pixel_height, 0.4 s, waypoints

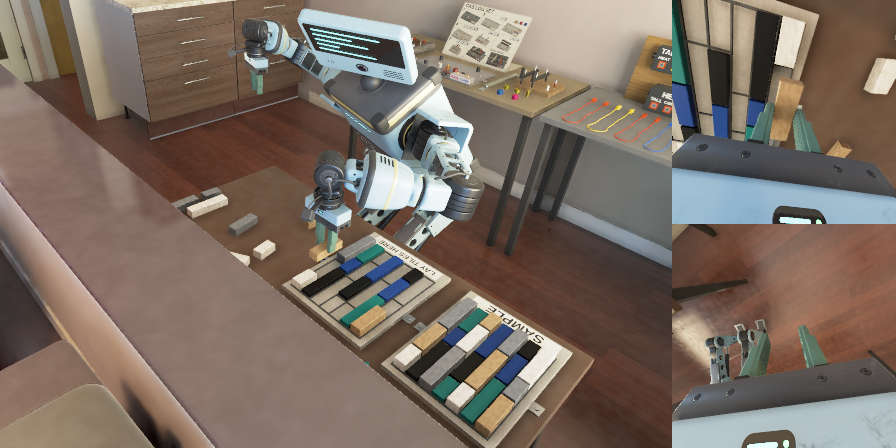R -254 676 1801, 0 100 -1, -48 1 88, 41. L 18 754 981, 0 100 1, -71 0 71, 27. Base. Camera 842, 3 58 82, 100 -6 0

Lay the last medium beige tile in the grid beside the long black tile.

R256088166 L327251071500501500492
